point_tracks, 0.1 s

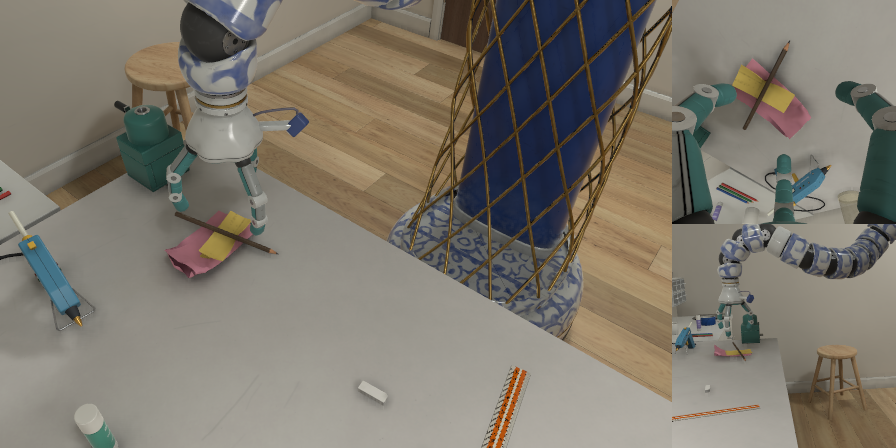R -143 -35 756, -7 70 71, -33 66 -68, 106, tips 0 -58 146, 54 31 147, -54 31 148. Camera 618, 1 -72 -69
0: (222.7, 123.5, 0.670)
1: (249.2, 169.4, 0.798)
2: (206.0, 227.8, 0.713)
3: (0.000, -0.058, 0.146)
4: (0.054, 0.031, 0.147)
5: (-0.054, 0.031, 0.148)

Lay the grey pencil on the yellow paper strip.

0: (232.8, 125.5, 0.648)
1: (266.2, 165.7, 0.787)
2: (210.3, 244.0, 0.677)
3: (0.000, -0.080, 0.147)
4: (0.071, 0.041, 0.146)
5: (-0.071, 0.041, 0.147)
